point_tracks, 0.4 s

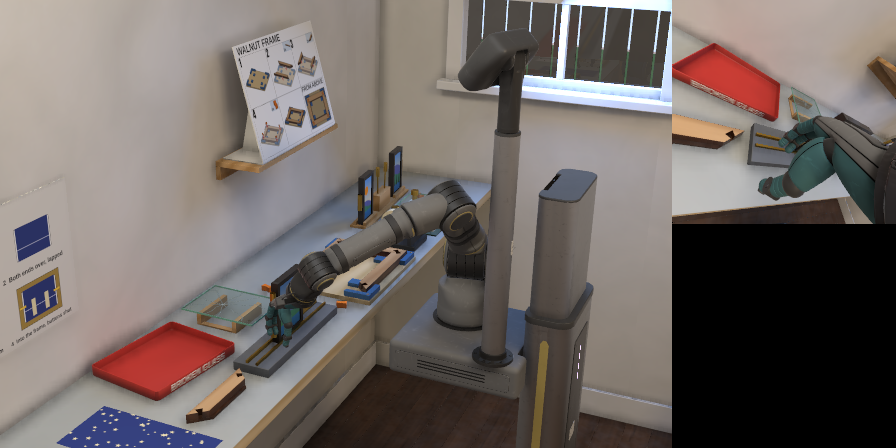R -122 239 2095, -10 95 31, -52 -31 79, 49, tips 13 9 105, 18 70 106, 4 70 105. Base. Camera 1102, 0 -93 -37
0: (282.7, 282.8, 2.058)
1: (285.8, 341.4, 2.068)
2: (270.4, 328.4, 2.122)
3: (0.013, 0.009, 0.105)
4: (0.018, 0.070, 0.106)
5: (0.004, 0.070, 0.105)
base: (0.000, 0.000, 0.000)

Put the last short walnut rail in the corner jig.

0: (233.5, 306.8, 2.021)
1: (242.5, 365.9, 2.030)
2: (215.6, 357.7, 2.061)
3: (0.013, 0.008, 0.105)
